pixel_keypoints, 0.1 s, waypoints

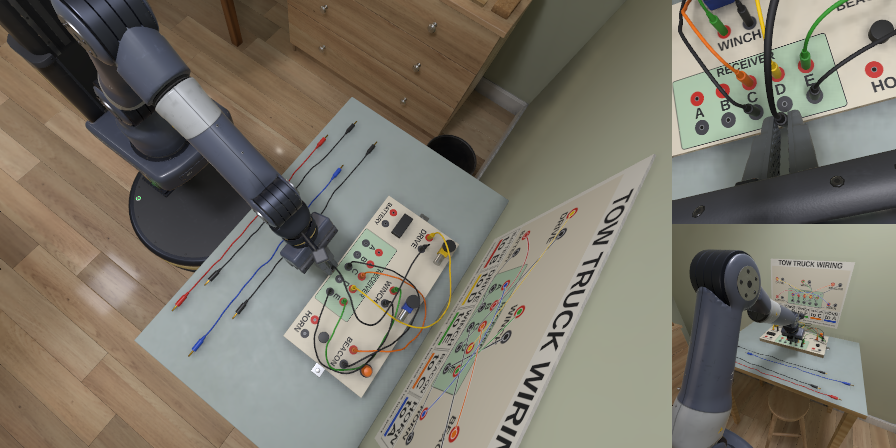R -15 91 759, 39 58 72, -59 75 -28, 10. Base. Camera 831, 7 -31 -95

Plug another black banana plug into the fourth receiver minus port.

R476528515502567511497578515 B500500500
